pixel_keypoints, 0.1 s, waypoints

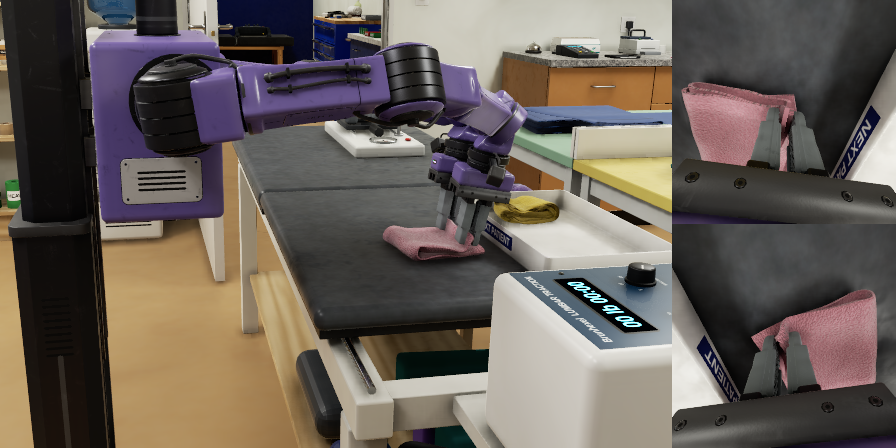R 227 21 1385, -20 93 30, -97 -13 -23, 13. L 205 -2 1475, -18 97 18, 96 13 23, 13. Base. Camera 439, 1 -96 -28

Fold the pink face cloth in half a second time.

R647418500637518500623516501 L625403501622500501602496501 B500500501
